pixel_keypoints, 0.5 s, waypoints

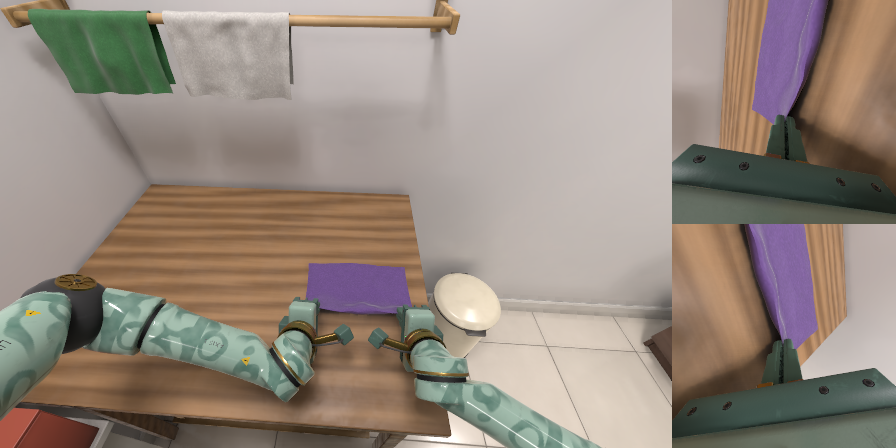R 147 201 629, -5 -14 99, 3 -99 -13, 2. L -48 189 635, 14 -13 98, -3 99 14, 2. Base. Head 0 46. Camera 645, 0 -70 -72

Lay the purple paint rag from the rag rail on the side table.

R585685474565647480566626477 L463671473477640480477616476 B500500500 E500500
